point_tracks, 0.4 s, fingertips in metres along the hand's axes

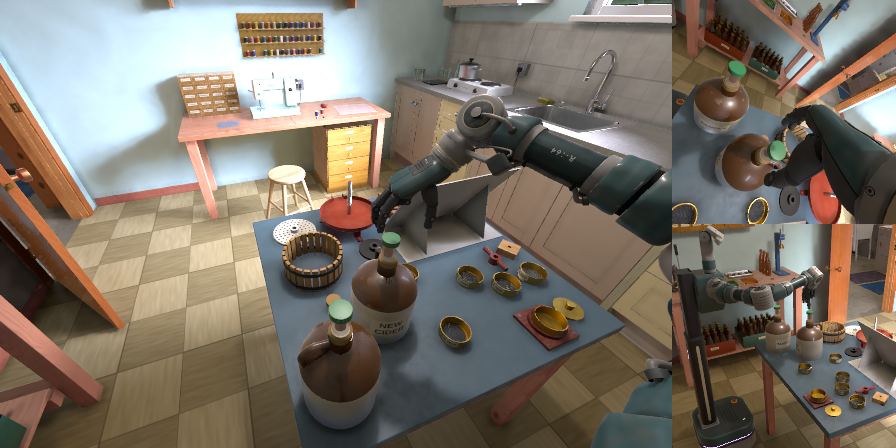R 137 0 561, -1 79 61, -100 3 -6, 83, tips 15 -2 124, 24 96 125, 7 97 125, -10 39 63, -22 39 56. Base. Camera 679, 0 -80 -60
0: (414.6, 168.5, 0.487)
1: (428.6, 222.1, 0.564)
2: (378.0, 223.7, 0.558)
3 thumb: (0.015, -0.002, 0.124)
4 index: (0.024, 0.096, 0.125)
5 middle: (0.007, 0.097, 0.125)
6 ring: (-0.010, 0.039, 0.063)
7 little: (-0.022, 0.039, 0.056)
base: (0.000, 0.000, 0.000)

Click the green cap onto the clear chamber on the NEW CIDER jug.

0: (434.0, 167.1, 0.461)
1: (447.1, 223.7, 0.537)
2: (391.9, 225.4, 0.531)
3 thumb: (0.015, -0.005, 0.124)
4 index: (0.023, 0.097, 0.125)
5 middle: (0.007, 0.098, 0.125)
6 ring: (-0.010, 0.040, 0.065)
7 little: (-0.021, 0.039, 0.058)
